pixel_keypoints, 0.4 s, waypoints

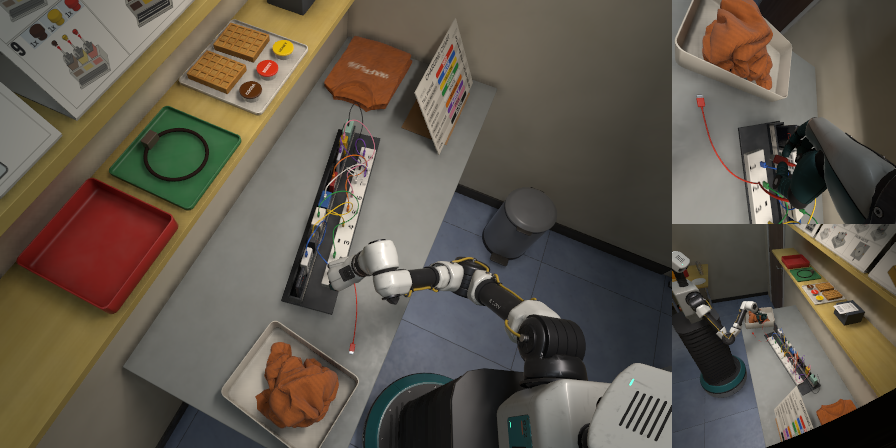R 27 150 1193, 5 7 100, -89 45 1, 2, tips 18 34 107, 18 57 108, 7 45 63, -10 43 56, -22 42 51. Base. Camera 1352, 2 -45 -89

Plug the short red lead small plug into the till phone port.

R501580496496572497493577495t500508496i501494497m500500500r500500500l500500500 B500500500
